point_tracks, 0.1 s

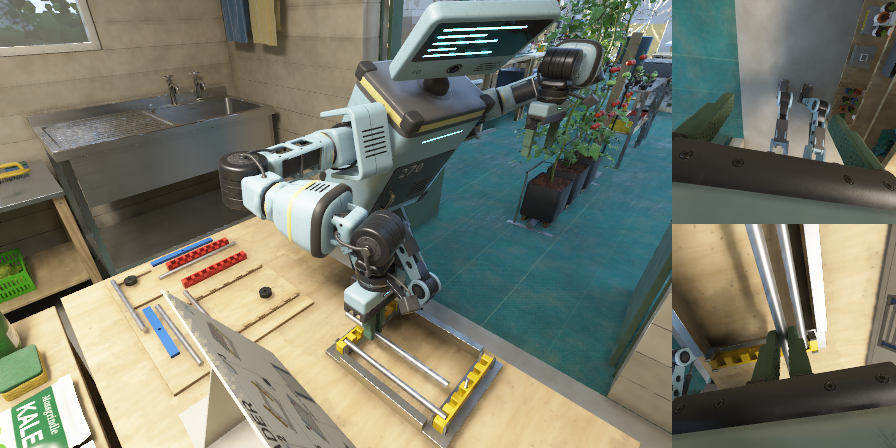R 70 199 665, 1 85 52, -71 38 -60, 11. L 548 -208 954, 2 86 52, -81 32 -50, 110. Base. Camera 597, -2 -86 -51
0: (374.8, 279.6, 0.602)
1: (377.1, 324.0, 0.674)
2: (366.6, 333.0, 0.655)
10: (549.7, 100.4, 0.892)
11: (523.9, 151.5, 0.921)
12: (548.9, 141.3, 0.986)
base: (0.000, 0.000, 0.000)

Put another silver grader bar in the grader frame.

0: (383.5, 283.1, 0.598)
1: (383.4, 329.1, 0.666)
2: (376.6, 335.1, 0.654)
10: (549.5, 100.4, 0.892)
11: (523.7, 151.5, 0.922)
12: (548.7, 141.3, 0.986)
